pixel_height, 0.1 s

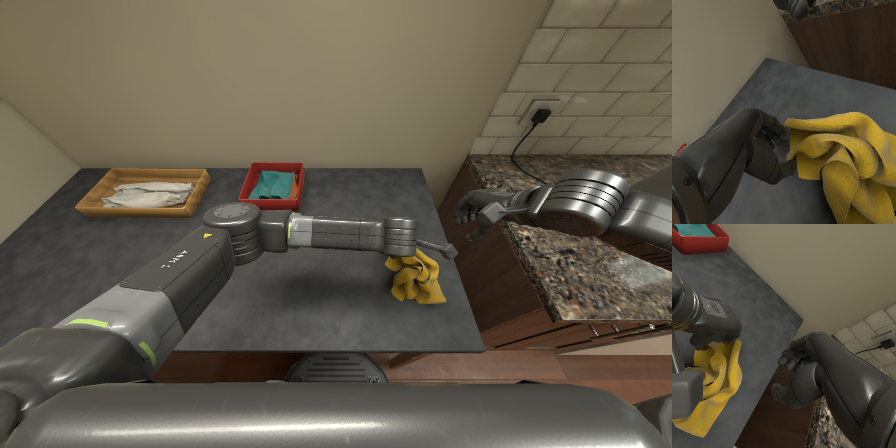R 300 420 307, 0 100 0, -14 0 99, 32, tips 15 24 124, 21 70 126, 4 70 126, -13 71 122, -27 73 109. L 166 548 329, 0 100 0, -34 0 -94, 32, tips 15 -24 124, 21 -70 126, 4 -70 125, -12 -70 121, -28 -72 110. Base. Head 0 53. Camera 592, 0 80 60, 100 0 0

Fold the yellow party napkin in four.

R465227172t500500500i500500500m500500500r500500500l500500500 L393249032500500500501t500500500i500500500m500500500r500500500l500500500 B500500500
